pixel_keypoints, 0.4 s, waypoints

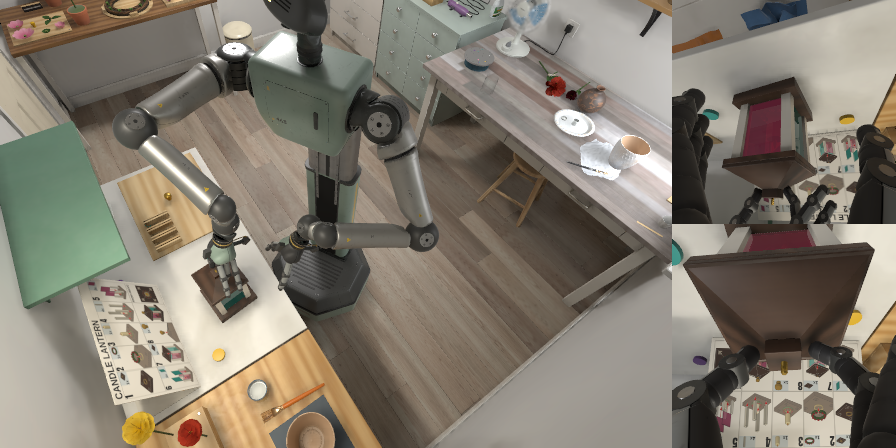R -386 154 1189, -31 69 65, 66 65 -38, 43, tips 0 -31 144, 23 96 135, 0 30 146, -23 99 132. L -198 145 1245, -51 58 63, 24 80 -54, 126, tips 0 76 145, 23 -74 147, 0 -74 147, -23 -74 147. Base. Camera 2105, 3 -53 -84

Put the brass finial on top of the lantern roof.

R384521487375549488386568488t500500501i500505495m500499500r500504497 L457533500445590500438535500i500500500m500500500r500500500 B500500500
